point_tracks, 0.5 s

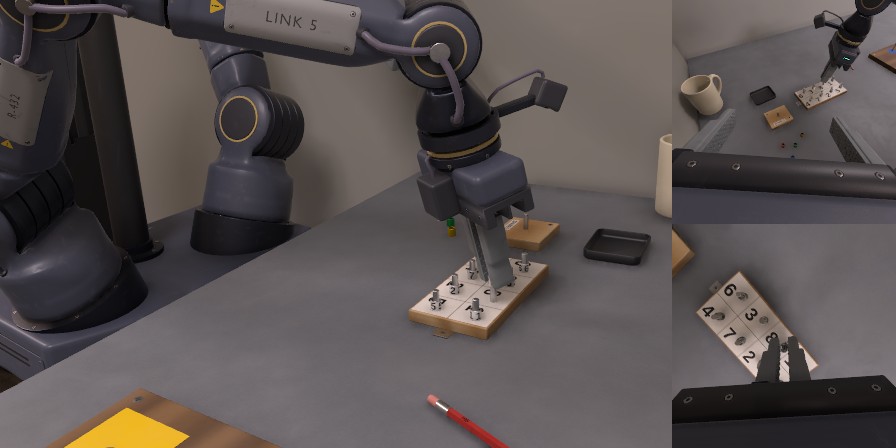R 149 43 657, 31 86 41, 34 30 -89, 9. L 125 -224 897, 43 69 -58, -90 29 -33, 110. Camera 318, -6 -94 -34
0: (464.2, 153.3, 0.608)
1: (485.6, 263.0, 0.670)
2: (502.2, 274.1, 0.644)
10: (387.6, 1.1, 0.967)
11: (388.1, 58.9, 0.876)
12: (474.7, 37.8, 0.919)

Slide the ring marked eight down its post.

0: (464.3, 171.8, 0.614)
1: (486.2, 279.4, 0.675)
2: (501.1, 289.9, 0.652)
10: (387.6, 1.1, 0.967)
11: (388.1, 58.9, 0.876)
12: (474.6, 37.8, 0.919)
